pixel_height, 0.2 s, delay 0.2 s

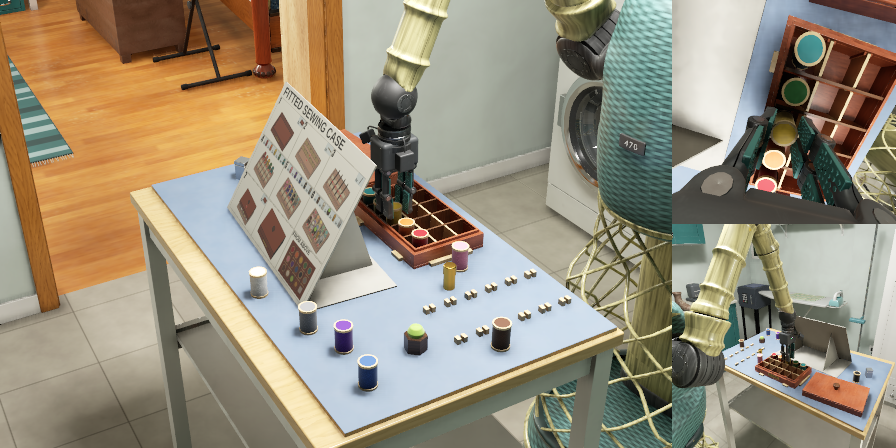R 92 948 1663, 0 100 0, 89 0 46, 30. Base. Camera 1032, -1 51 86, 100 3 0

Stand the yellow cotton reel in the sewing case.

R393208072500500500496
